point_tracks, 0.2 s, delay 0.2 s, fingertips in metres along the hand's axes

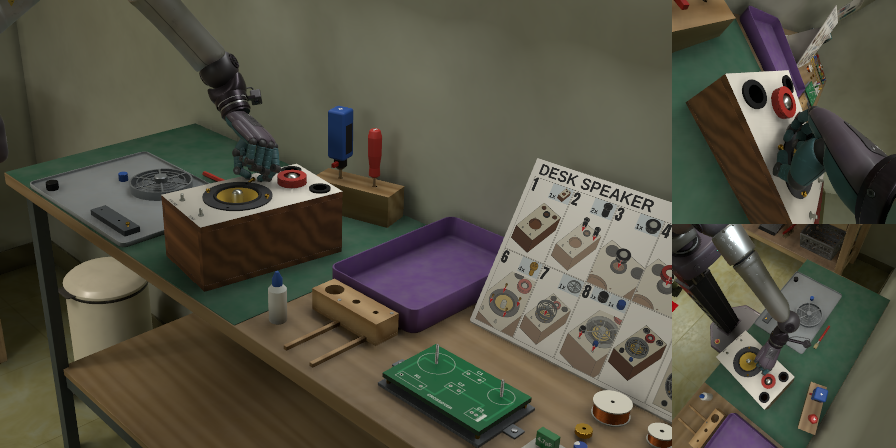R -164 -81 1777, -17 98 9, 85 19 -49, 6, tips 17 32 107, 18 63 108, 6 44 74, -10 41 66, -22 39 60. Base. Camera 821, 1 -90 -43
0: (261.7, 120.8, 1.767)
1: (246.0, 180.4, 1.783)
2: (256.8, 182.7, 1.771)
3 thumb: (0.017, 0.032, 0.107)
4 index: (0.018, 0.063, 0.108)
5 middle: (0.006, 0.044, 0.074)
6 ring: (-0.010, 0.041, 0.066)
7 little: (-0.022, 0.039, 0.060)
base: (0.000, 0.000, 0.000)

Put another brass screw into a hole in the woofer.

0: (264.7, 122.1, 1.763)
1: (246.1, 180.3, 1.786)
2: (254.9, 183.5, 1.770)
5 middle: (0.006, 0.043, 0.074)
7 little: (-0.021, 0.039, 0.060)
